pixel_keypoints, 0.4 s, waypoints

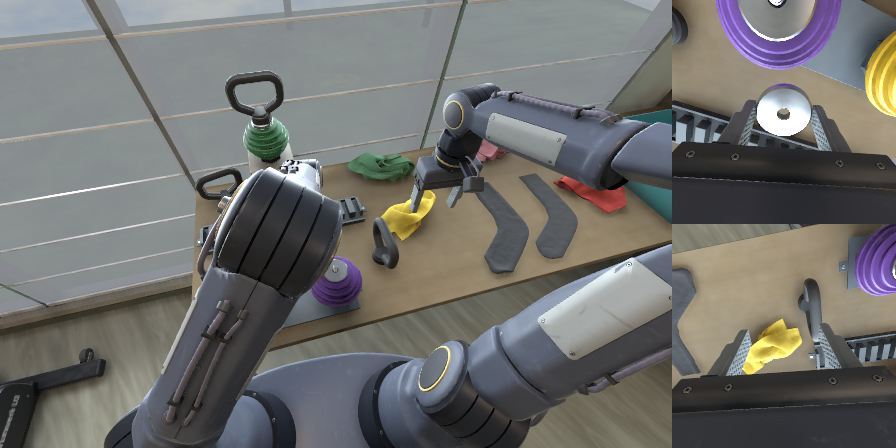R 213 -44 625, -1 61 80, -98 14 -12, 76. L -65 44 731, 0 60 80, -86 41 -30, 62. Base. Camera 756, 0 -60 -80

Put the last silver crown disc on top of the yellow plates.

R613405499616465500575473500 L405522314403574346436560335 B500500500
